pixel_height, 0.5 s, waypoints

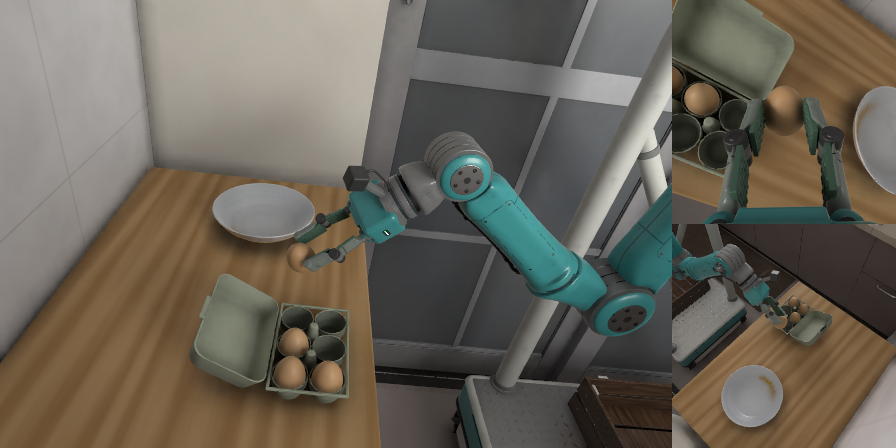R 12 393 521, -77 63 -7, -37 -36 86, 34. Camera 528, 7 55 83, 99 -12 0

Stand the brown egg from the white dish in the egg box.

R341307102444506543497
